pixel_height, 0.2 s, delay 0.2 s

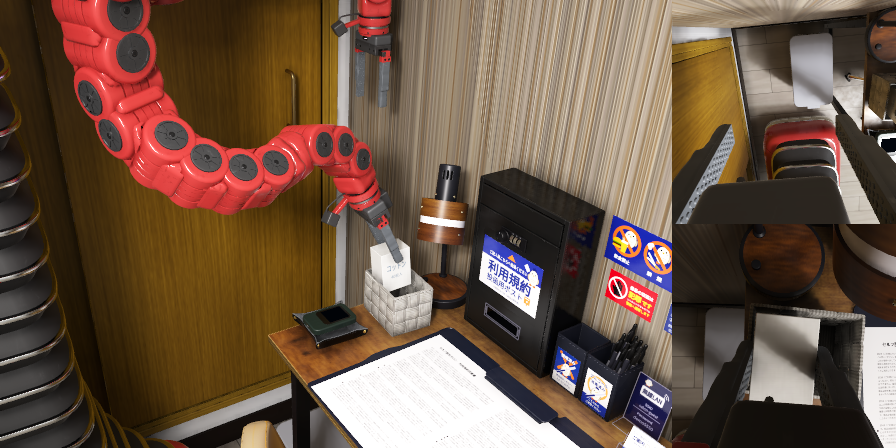R 116 665 1165, 40 90 15, 44 -5 -90, 45. L 81 425 1429, 0 100 0, 50 0 -87, 80. Camera 810, 0 46 89, 100 -1 0

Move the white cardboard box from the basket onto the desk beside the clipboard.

R384234191499500499498 L370095385500500500500
